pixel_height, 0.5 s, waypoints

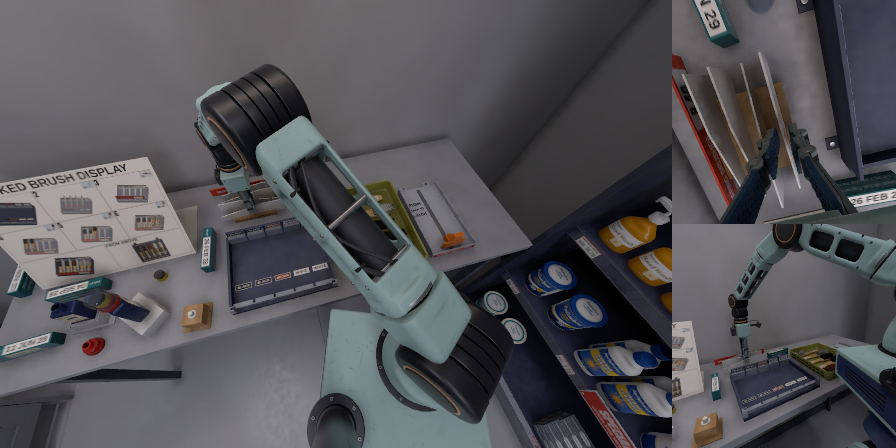R -275 639 470, 0 100 -1, 27 0 -96, 16. Base. Camera 695, 0 85 53, 100 0 0

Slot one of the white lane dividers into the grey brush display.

R251205053500500500484 B500500500
